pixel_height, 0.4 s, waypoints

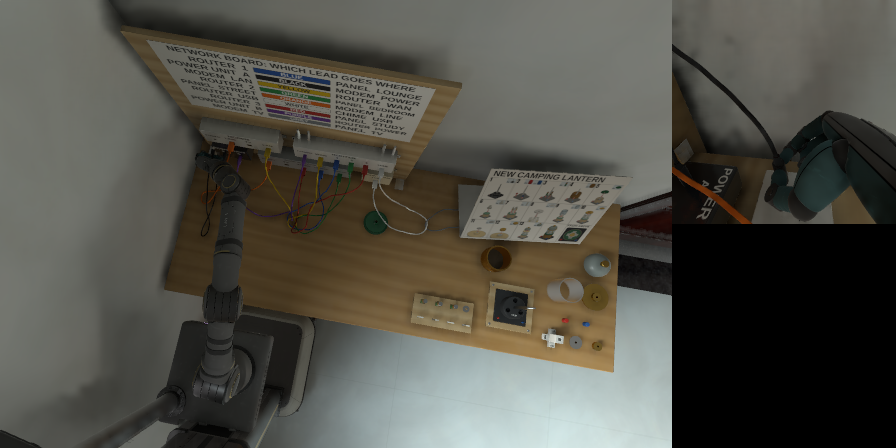R -371 1159 444, -2 71 71, -96 -21 17, 3, tips 13 26 90, 15 46 92, 5 38 53. Base. Camera 1356, 1 98 19, 100 -1 0

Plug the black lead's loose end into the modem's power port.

R212148197501500500497t501510496i502490494m500500499 B500500500
